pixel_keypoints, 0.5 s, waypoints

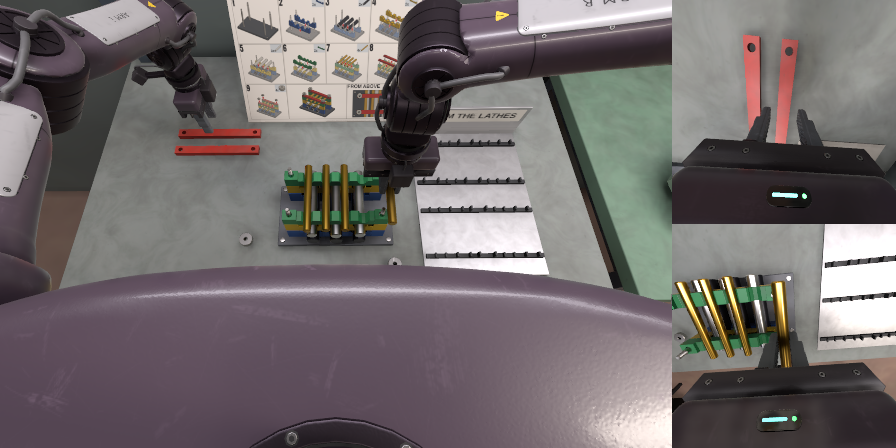R 100 -69 579, 0 37 93, 100 -1 0, 15. L -313 -255 771, 0 37 93, -1 -93 37, 38. Base. Head 0 68. Camera 671, 0 -37 -93

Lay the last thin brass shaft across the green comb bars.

R532399593521450576531450576 L352287501375331501371359501 B500500500
